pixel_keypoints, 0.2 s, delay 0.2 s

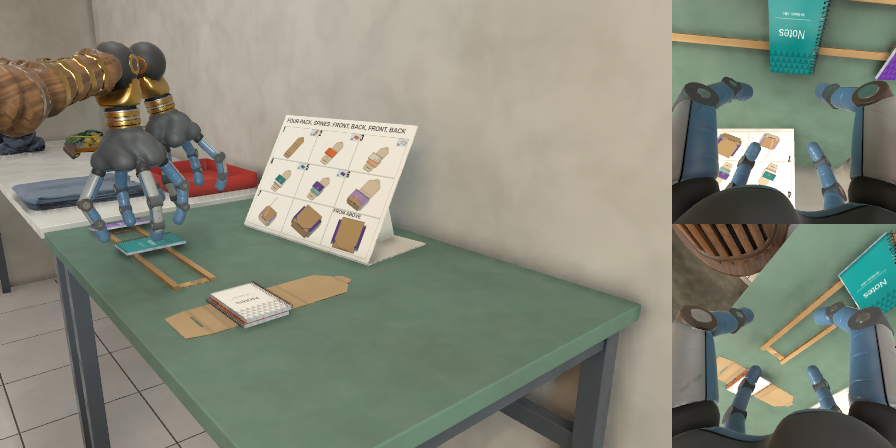R -359 0 1027, 8 96 28, 78 -24 58, 118, tips 0 -69 179, 68 0 179, 0 68 179, -68 0 179. L -329 -78 1247, 22 90 39, -98 18 12, 120, tips 0 70 179, 70 0 179, 0 -70 179, -70 0 178. Base. Camera 1184, -1 -96 -27

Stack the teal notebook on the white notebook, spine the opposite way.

R302399583273498581344478579t500500500i500500500m500500500r500500500 L329361556315443549375423568t500500500i500500500m500500500r500500500 B500500500
